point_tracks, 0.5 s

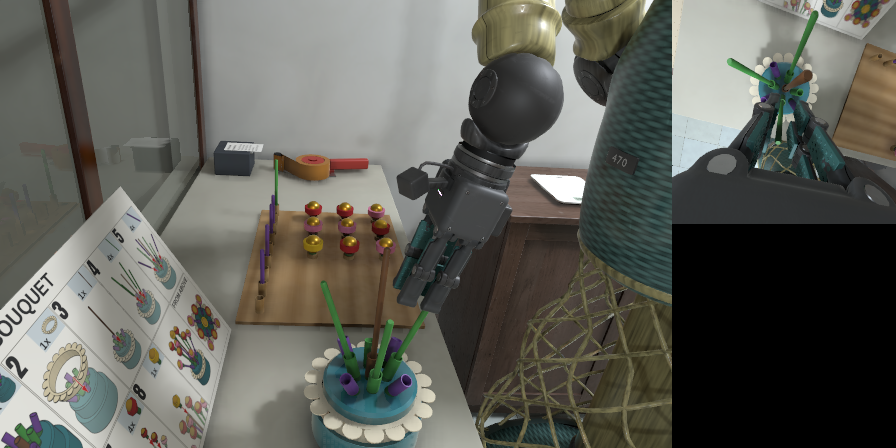R 99 74 555, -33 85 41, -4 -45 89, 21. Base. Camera 1324, 6 -89 -45
0: (463.9, 197.3, 0.506)
1: (422.6, 296.0, 0.537)
2: (415.7, 276.5, 0.574)
base: (0.000, 0.000, 0.000)

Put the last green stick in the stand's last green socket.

0: (472.1, 179.6, 0.498)
1: (430.0, 282.1, 0.527)
2: (421.7, 260.8, 0.568)
